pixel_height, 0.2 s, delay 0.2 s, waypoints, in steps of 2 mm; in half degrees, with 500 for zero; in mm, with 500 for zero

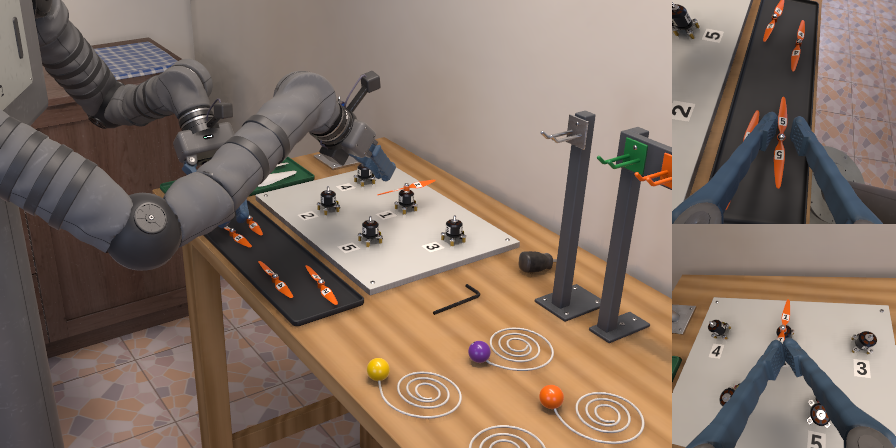R 78 589 1364, 51 68 52, 72 0 -70, 0. L -181 657 1326, 35 73 -58, -86 0 -52, 18. Camera 1520, 0 45 89, 100 1 0

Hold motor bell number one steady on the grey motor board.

R382168466 L235189457500500500503
